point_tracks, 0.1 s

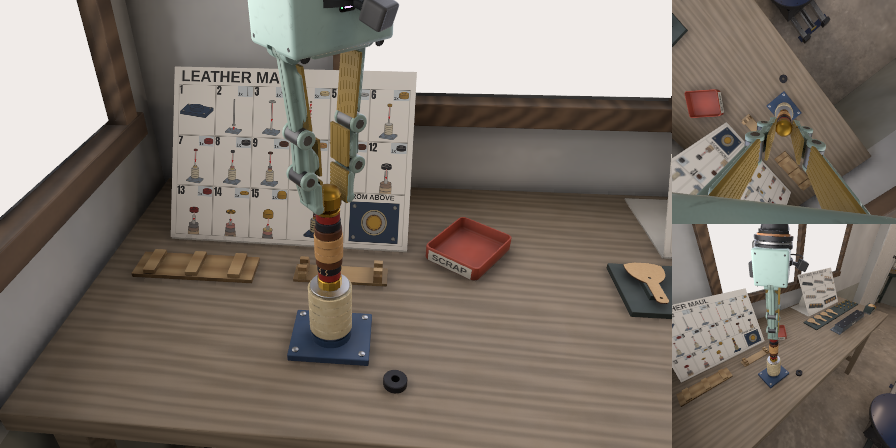R -10 -45 627, 2 83 56, -80 34 -49, 30. Camera 562, -2 -83 -56
0: (323.1, 82.4, 0.559)
1: (343.2, 177.2, 0.639)
2: (308.1, 190.6, 0.614)

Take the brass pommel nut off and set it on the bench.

0: (323.2, 81.5, 0.559)
1: (330.8, 179.4, 0.633)
2: (321.1, 186.8, 0.619)
